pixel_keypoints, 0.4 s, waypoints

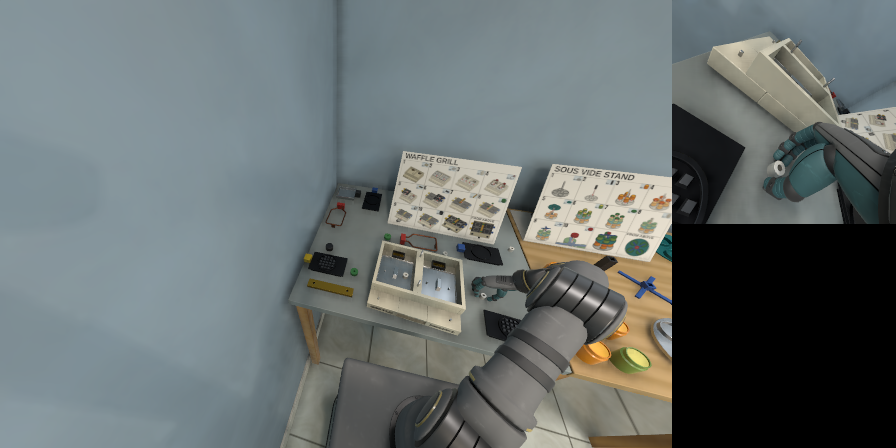R 479 232 727, 0 70 71, -84 -39 39, 24, tips 13 20 105, 20 56 106, 5 58 105. Base. Camera 694, 0 -70 -71

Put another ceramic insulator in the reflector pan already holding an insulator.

R664575500651608504640602496t500506500i500491500m500492500 B500500500
